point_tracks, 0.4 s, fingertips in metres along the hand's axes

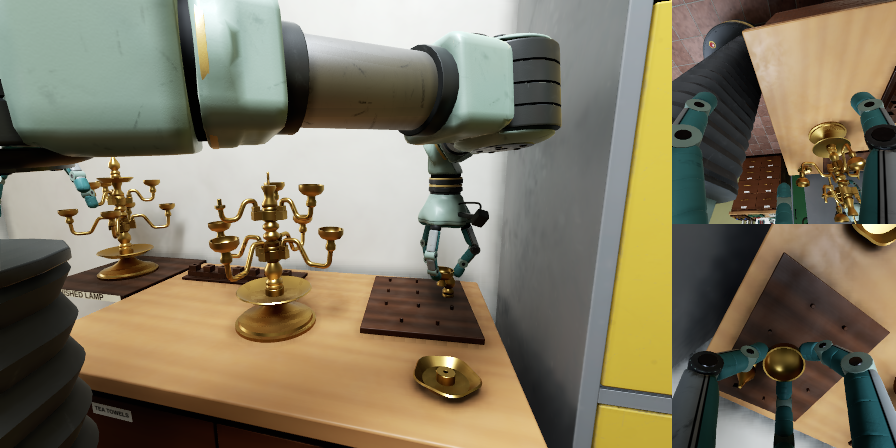R 207 89 620, 2 98 18, -98 -1 18, 37, tips 0 -27 146, 23 13 146, -23 13 146. L -480 -43 552, 30 95 4, -7 -2 100, 142, tips 0 82 147, 71 -41 147, -71 -41 147. Base. Camera 1198, -2 -98 -18
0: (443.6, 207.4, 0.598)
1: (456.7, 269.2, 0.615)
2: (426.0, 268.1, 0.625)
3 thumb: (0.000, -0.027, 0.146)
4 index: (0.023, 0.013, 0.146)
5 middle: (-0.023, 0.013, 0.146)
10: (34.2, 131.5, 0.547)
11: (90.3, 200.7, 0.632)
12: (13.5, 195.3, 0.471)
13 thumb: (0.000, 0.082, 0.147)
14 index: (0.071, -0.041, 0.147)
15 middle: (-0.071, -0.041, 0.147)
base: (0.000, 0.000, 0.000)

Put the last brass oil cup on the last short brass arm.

0: (395.5, 151.0, 0.565)
1: (406.6, 217.8, 0.583)
2: (383.2, 217.6, 0.591)
3 thumb: (0.000, -0.016, 0.142)
4 index: (0.009, 0.004, 0.140)
5 middle: (-0.009, 0.005, 0.140)
10: (33.8, 131.5, 0.547)
11: (90.1, 200.6, 0.632)
12: (13.1, 195.2, 0.471)
base: (0.000, 0.000, -0.001)
